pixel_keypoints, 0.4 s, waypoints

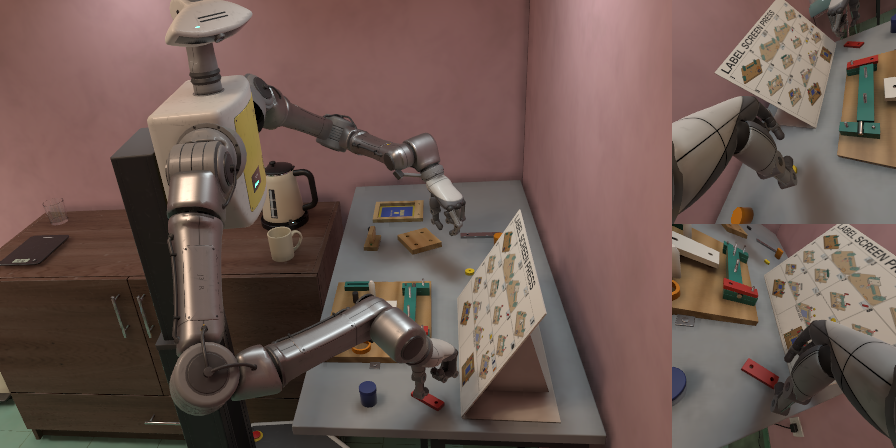R 199 333 1215, 10 88 46, 71 -39 59, 22, tips 15 24 122, 17 77 123, 7 47 81, -11 43 71. L 297 20 1594, 11 89 45, -55 -32 77, 17, tips 16 -27 122, 18 -74 123, 7 -47 80, -11 -43 71. Base. Camera 922, -11 -89 -45

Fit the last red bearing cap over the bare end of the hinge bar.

R592685512588763510602743513t500501500i500499500m500500500r500500500 L607449500605507498612512502t500500500i500500500m500500500r500500500 B500500500
